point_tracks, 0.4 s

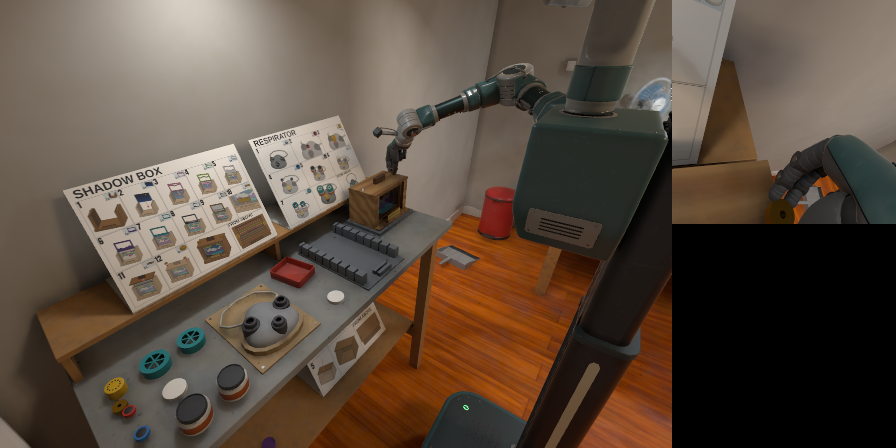R 219 -208 1228, 4 87 49, -12 -49 86, 21, tips 17 30 123, 24 64 125, 6 67 125, -10 42 56, -22 41 51. Base. Camera 1447, -4 -87 -50
0: (393.6, 137.6, 1.169)
1: (393.6, 170.7, 1.211)
2: (390.6, 167.1, 1.246)
3: (0.017, 0.030, 0.123)
4: (0.024, 0.064, 0.125)
5: (0.006, 0.067, 0.125)
6: (-0.010, 0.042, 0.056)
7: (-0.022, 0.041, 0.051)
base: (0.000, 0.000, 0.000)

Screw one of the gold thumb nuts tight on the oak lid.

0: (394.2, 137.5, 1.168)
1: (395.2, 169.4, 1.221)
2: (389.7, 168.1, 1.235)
3: (0.016, 0.040, 0.121)
4: (0.023, 0.059, 0.123)
5: (0.006, 0.060, 0.123)
6: (-0.010, 0.040, 0.062)
7: (-0.021, 0.039, 0.056)
